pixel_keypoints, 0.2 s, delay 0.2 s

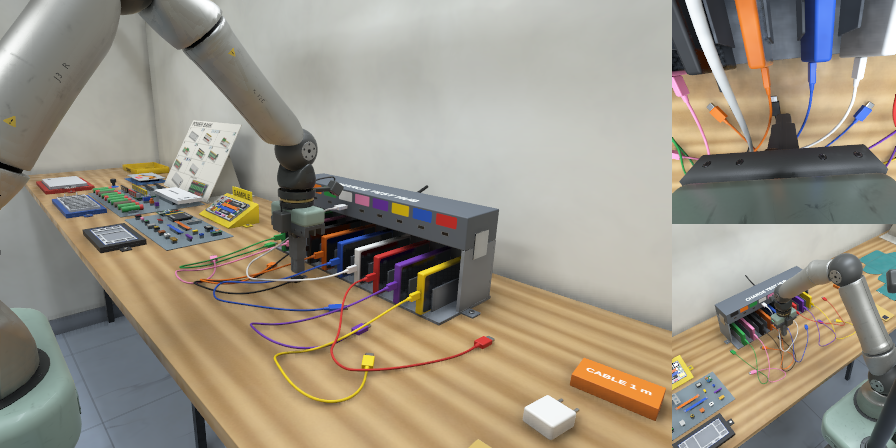R -74 81 823, -1 96 27, 65 22 -73, 0. Base. Camera 344, 1 -96 -28

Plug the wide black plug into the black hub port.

R457482519452564528465574508 B500500500
